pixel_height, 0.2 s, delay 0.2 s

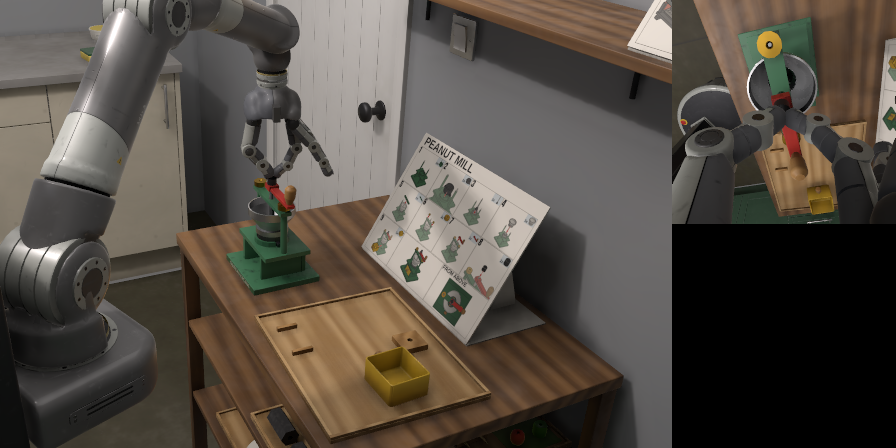R -107 614 1471, 1 100 1, 98 -1 21, 0, tips 0 -10 175, 30 109 169, 0 9 177, -30 108 169. Camera 855, 2 45 89, 100 -4 0

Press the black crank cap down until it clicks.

R271178217499500501501t500505499i500506495m500491498r500506496
